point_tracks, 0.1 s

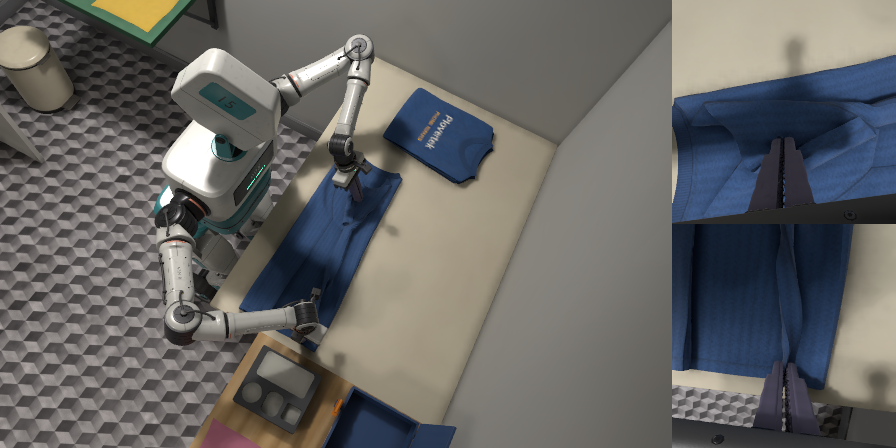R -103 339 1597, -9 40 91, 87 48 -12, 4. L 76 -92 1793, 24 55 80, -49 78 -39, 3. Base. Camera 2405, 9 -40 -91
0: (302.2, 326.8, 1.487)
1: (297.2, 333.7, 1.598)
2: (304.2, 337.7, 1.595)
10: (349.7, 173.5, 1.698)
11: (355.8, 198.3, 1.789)
12: (359.1, 193.0, 1.798)
base: (0.000, 0.000, 0.000)

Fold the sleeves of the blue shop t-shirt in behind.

0: (302.8, 327.1, 1.484)
1: (298.4, 334.3, 1.595)
2: (304.2, 337.7, 1.592)
10: (352.0, 173.0, 1.686)
11: (358.3, 197.6, 1.778)
12: (361.1, 193.1, 1.786)
